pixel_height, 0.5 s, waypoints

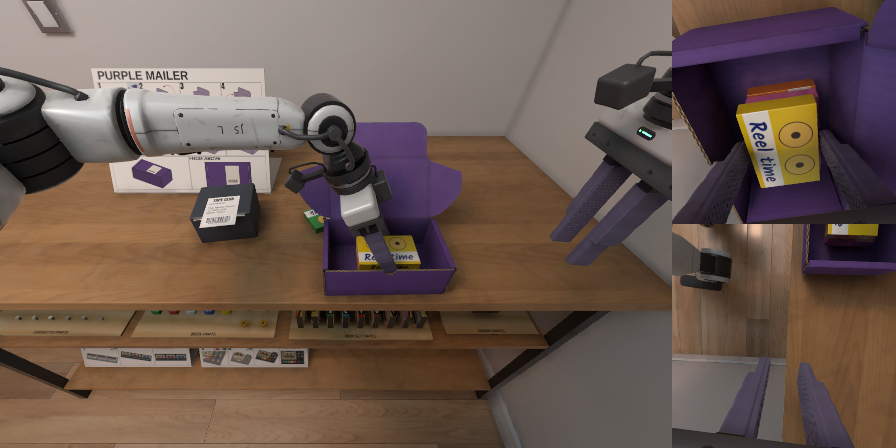R 316 255 234, 0 100 0, 10 0 99, 30. L 93 363 322, 41 91 1, -2 0 100, 77. Base. Head 6 43. Camera 417, 0 68 73, 100 0 0

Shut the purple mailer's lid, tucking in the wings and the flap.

R522202173500495533540 L375220127502494496485 B500500500
